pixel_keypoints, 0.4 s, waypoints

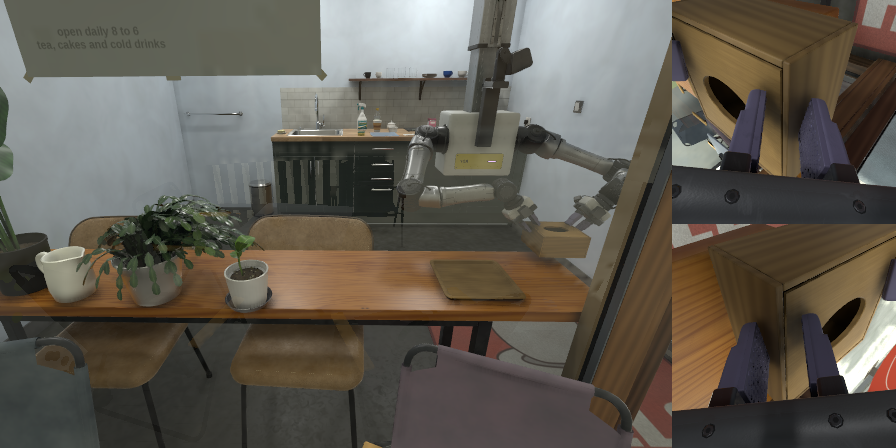R 714 4 1238, 66 73 17, 75 -64 -14, 28. L 866 6 1229, -66 70 27, 73 68 2, 28. Base. Camera 601, -1 -93 -38

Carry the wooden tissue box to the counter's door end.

R675464500690504500698494501 L762467500736506501728495501 B500500500
